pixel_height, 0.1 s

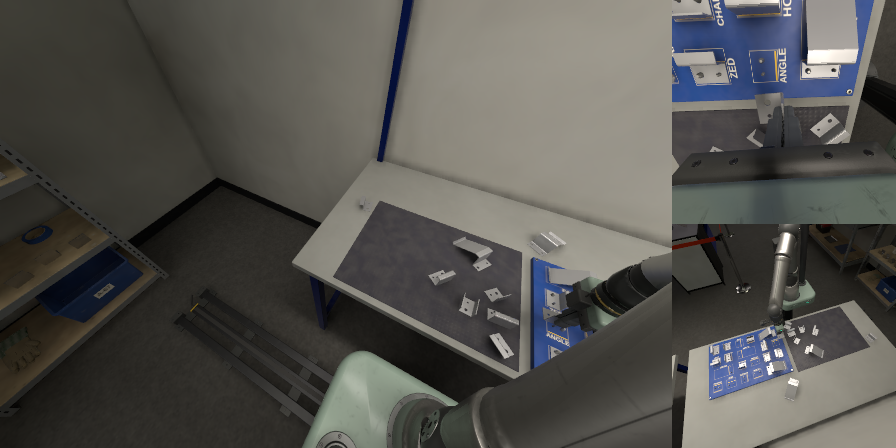R 545 564 165, -1 100 0, -44 0 -90, 1. Base. Camera 660, 0 77 64, 100 0 0

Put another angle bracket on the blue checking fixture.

R574327079500505499499 B500500500
